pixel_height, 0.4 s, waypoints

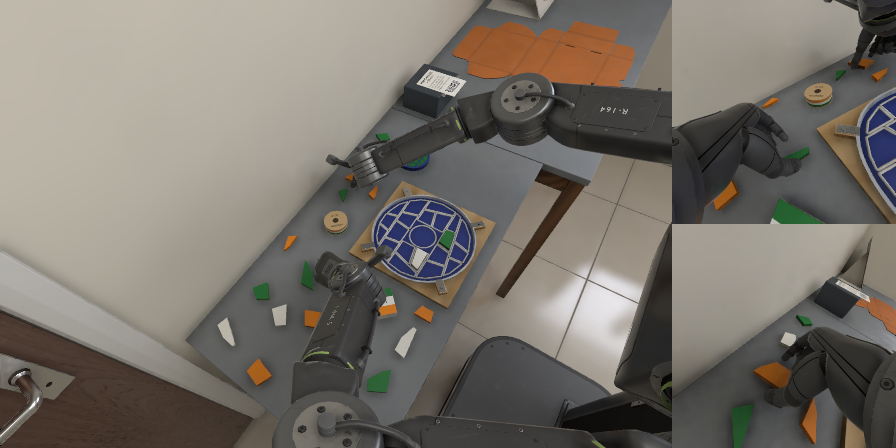R -13 739 635, -31 94 14, 42 0 91, 30, tips 12 10 105, 13 69 105, 5 37 62, -8 34 55, -18 33 50. L -53 716 357, 20 94 28, 81 0 -59, 17, tips 13 -18 105, 13 -60 105, 5 -37 62, -8 -34 56, -17 -32 50. Base. Camera 757, -8 83 55, 100 9 0

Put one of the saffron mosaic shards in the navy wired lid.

R357176012501500501489t500508500i500492500m500500500r500500500l500500500 L342269041t500500500i500500500m500500500r500500500l499500500 B500500500
